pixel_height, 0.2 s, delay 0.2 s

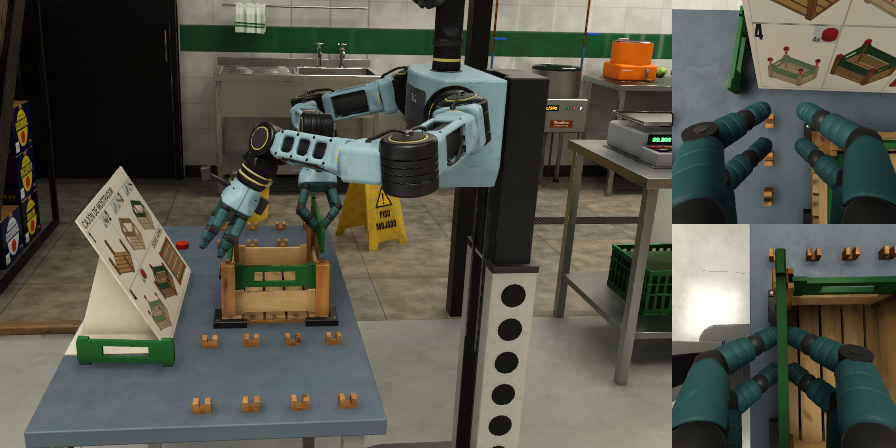R -25 485 1518, 5 87 -48, -100 1 -10, 1, tips 19 -10 128, 19 8 128, -19 8 129, -19 -9 129. L -219 464 1326, -50 86 -6, -11 0 99, 21, tips 19 18 131, 19 -19 131, -19 -19 131, -19 18 131. Base. Camera 665, 1 30 95, 100 -2 0

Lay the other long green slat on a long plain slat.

R318228171500501499499t500524486i500464470m500463469r500538468 L213242200500500500501t500500500i500500500m500501501r500500500 B500500500
